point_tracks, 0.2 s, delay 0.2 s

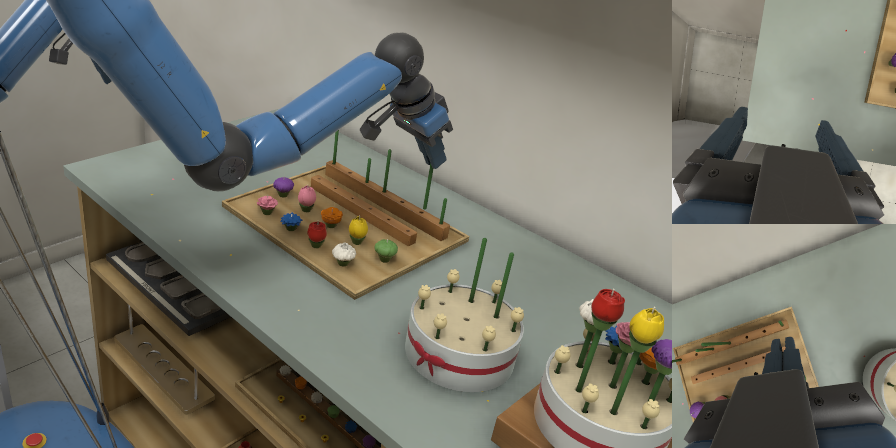R 173 -117 1276, 34 62 71, 56 47 -68, 6. L -421 -275 1440, 19 64 75, 68 46 -57, 94. Base. Camera 739, 8 -85 -52
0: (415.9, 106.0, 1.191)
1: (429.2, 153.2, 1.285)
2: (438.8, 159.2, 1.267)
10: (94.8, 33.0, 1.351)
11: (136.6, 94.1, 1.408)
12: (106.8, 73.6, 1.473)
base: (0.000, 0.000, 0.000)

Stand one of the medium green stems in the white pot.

0: (424.1, 120.5, 1.101)
1: (438.7, 171.2, 1.193)
2: (446.8, 176.4, 1.179)
